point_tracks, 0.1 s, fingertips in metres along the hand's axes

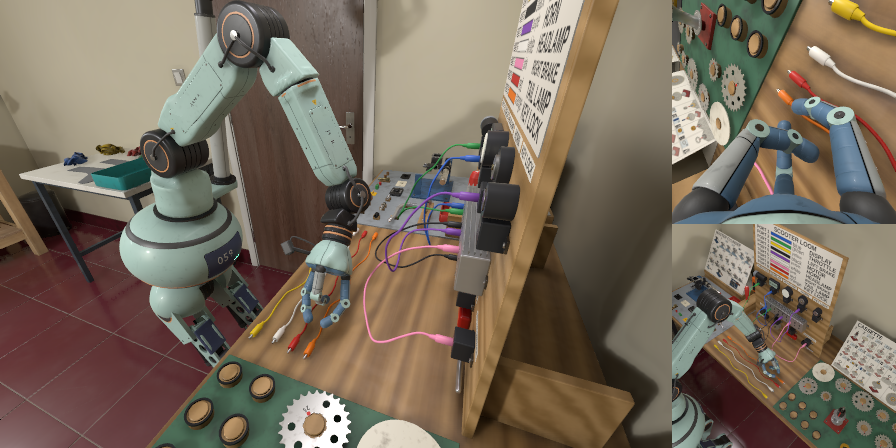R -39 179 579, -26 94 -23, 31 30 90, 28, tips 0 28 103, 17 9 146, -16 10 146. Base. Camera 1305, -4 -88 -48
0: (330.7, 256.2, 0.606)
1: (309.6, 316.4, 0.557)
2: (318.9, 316.9, 0.601)
3 thumb: (0.000, 0.028, 0.103)
4 index: (0.017, 0.009, 0.146)
5 middle: (-0.016, 0.010, 0.146)
base: (0.000, 0.000, 0.000)

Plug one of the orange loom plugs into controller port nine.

0: (329.9, 258.0, 0.603)
1: (308.8, 318.7, 0.554)
2: (318.2, 319.0, 0.598)
4 index: (0.016, 0.009, 0.146)
